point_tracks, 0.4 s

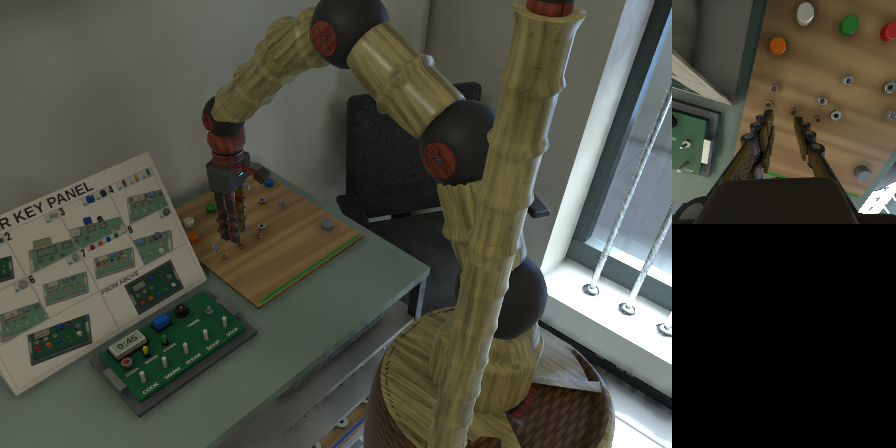R -223 9 1352, -3 78 62, 40 -56 72, 30. Base. Camera 946, 2 -78 -63
0: (229.8, 182.1, 1.278)
1: (228.1, 233.4, 1.334)
2: (240.0, 220.6, 1.370)
base: (0.000, 0.000, 0.000)

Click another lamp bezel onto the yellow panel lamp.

0: (246.0, 156.7, 1.355)
1: (244.0, 206.1, 1.412)
2: (254.8, 194.5, 1.448)
